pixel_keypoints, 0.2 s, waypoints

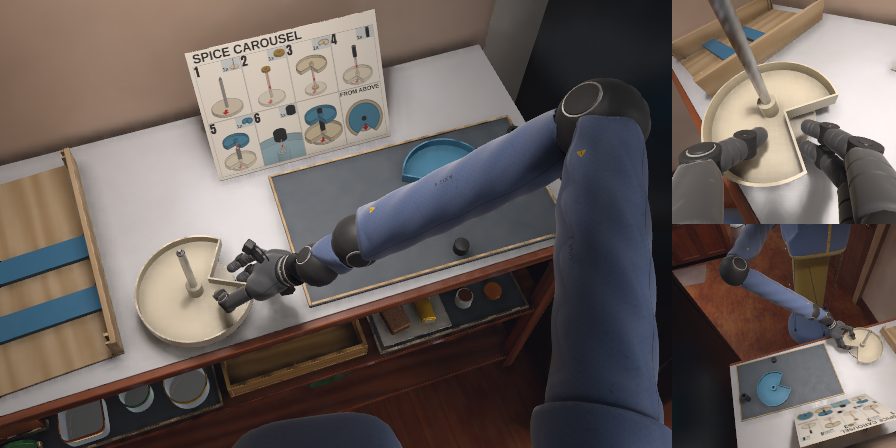R -210 118 1402, -68 18 71, 46 -65 61, 42, tips 0 -33 176, 15 31 178, -15 32 178. Base. Camera 1339, 0 -51 -86

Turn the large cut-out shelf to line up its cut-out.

R431590492385619491404584494t500499500i500500500m500500500 B500500500
